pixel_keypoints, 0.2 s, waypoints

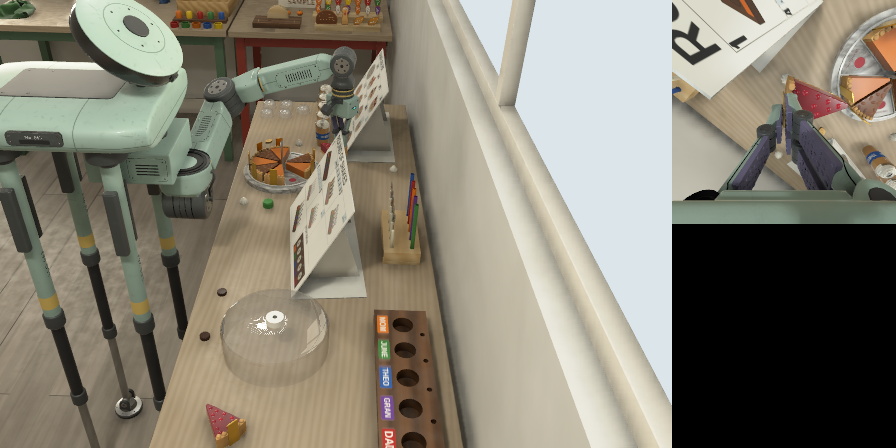R 18 -246 1846, -1 82 57, -76 -38 53, 2. Base. Camera 1045, 2 -82 -57

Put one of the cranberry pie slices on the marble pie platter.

R474334535476390534473386533 B500499500
